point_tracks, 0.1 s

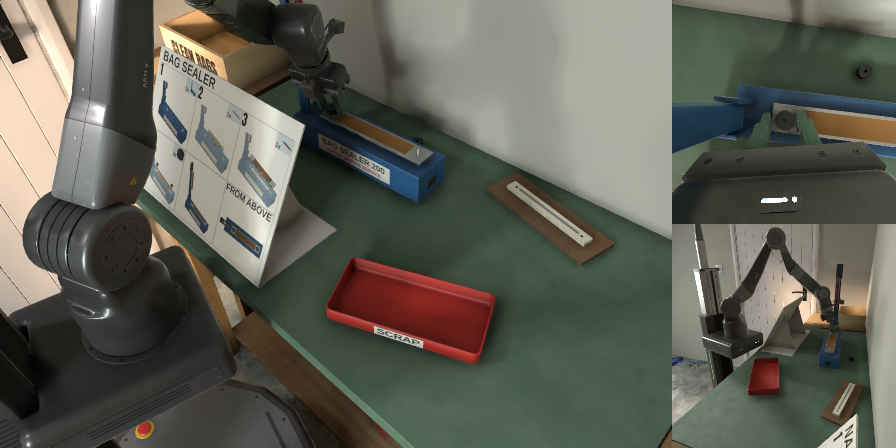R -9 -252 1148, 25 44 86, 85 33 -41, 36. Base. Camera 736, -7 -70 -71
0: (314.7, 66.2, 1.044)
1: (319.5, 102.0, 1.160)
2: (341.9, 108.3, 1.136)
base: (0.000, 0.000, 0.000)

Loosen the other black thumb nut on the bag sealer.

0: (314.9, 66.4, 1.045)
1: (323.1, 103.2, 1.156)
2: (339.0, 107.8, 1.139)
